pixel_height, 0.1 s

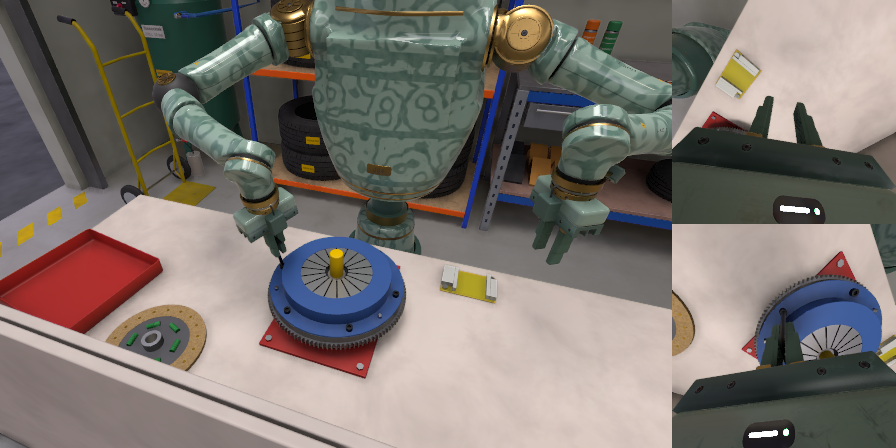R -125 509 590, 12 99 10, 75 -15 64, 6. L 363 433 493, 1 100 0, 17 0 -99, 30. Base. Camera 642, -1 60 80, 100 1 0

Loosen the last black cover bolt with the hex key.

R280246133491499511494 L546249210 B500500500
